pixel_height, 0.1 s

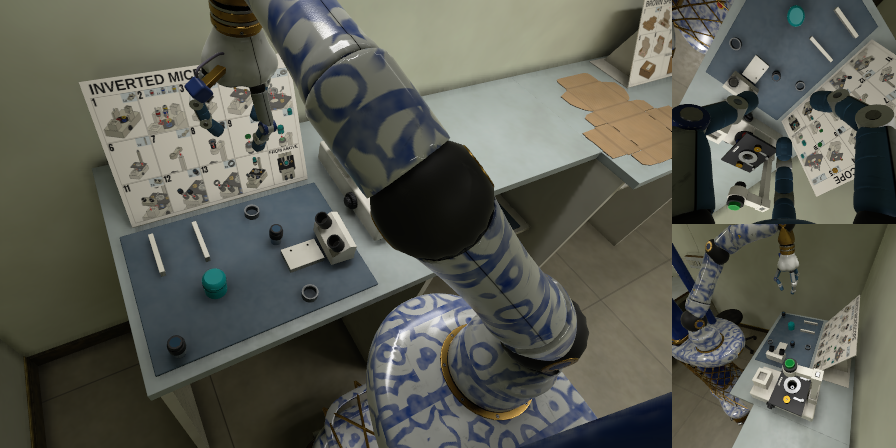R -80 387 467, 0 100 2, -63 -1 77, 56, tips 0 -36 147, 31 18 146, -31 18 146. Base. Camera 754, 11 78 62, 99 -14 0

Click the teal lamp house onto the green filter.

R211151353499500501501t500500500i500500500m500500500 B500500500
